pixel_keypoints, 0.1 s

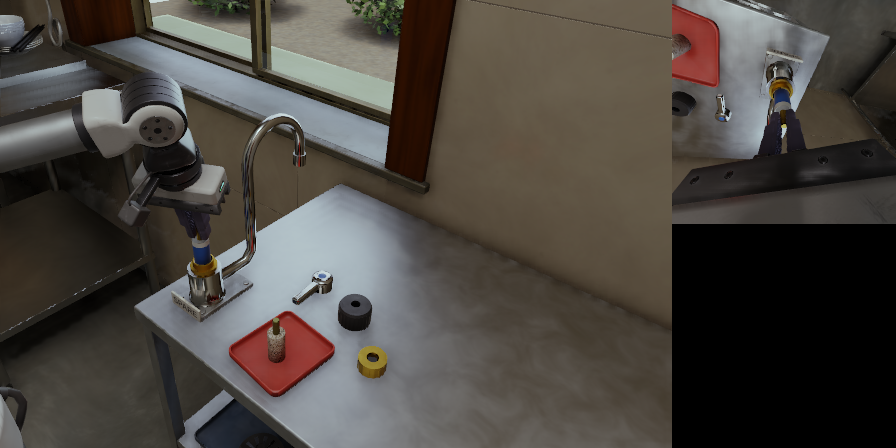R -202 8 749, 1 61 80, -98 -15 12, 8. Base. Camera 584, 5 -82 -57

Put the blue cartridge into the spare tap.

R343434509370516509357513507 B500500500
